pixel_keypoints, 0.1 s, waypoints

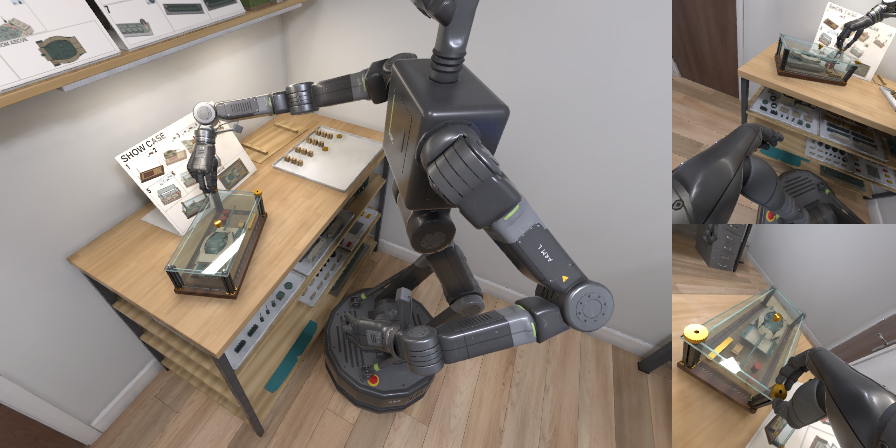R -402 -121 1087, -3 74 68, -9 67 -74, 17, tips 14 31 124, 24 64 125, 6 63 124, -10 41 57, -21 38 54. L 85 230 838, 13 -5 99, 98 -15 -14, 96, tips 15 12 123, 21 -106 124, 4 -106 125, -13 -107 122, -28 -104 102. Base. Camera 804, 1 -71 -70

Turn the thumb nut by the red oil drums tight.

R368395499378440495376446505t505533485i498484494m499485493r500500499l501500500 L531661500555631500510638500 B500500500
